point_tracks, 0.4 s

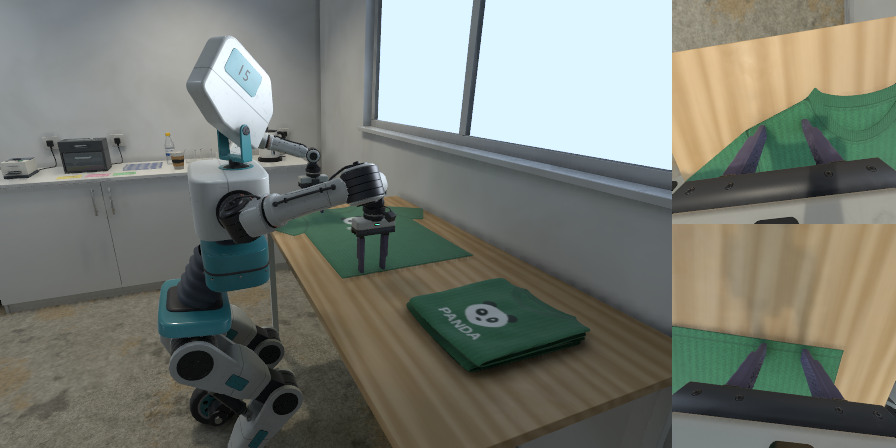R 115 136 1223, 0 94 34, -94 12 -33, 64. L -103 -61 1770, 0 94 34, 94 -12 33, 66. Base. Camera 1338, 0 -94 -34
0: (372.1, 230.5, 1.183)
1: (382.5, 263.5, 1.237)
2: (358.9, 267.5, 1.209)
10: (312.4, 184.6, 1.729)
11: (321.6, 208.9, 1.784)
12: (303.9, 210.8, 1.755)
base: (0.000, 0.000, 0.000)

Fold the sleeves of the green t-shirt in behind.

0: (372.2, 231.5, 1.184)
1: (382.4, 264.4, 1.238)
2: (358.9, 268.4, 1.211)
10: (312.4, 185.3, 1.730)
11: (321.6, 209.5, 1.785)
12: (304.0, 211.5, 1.757)
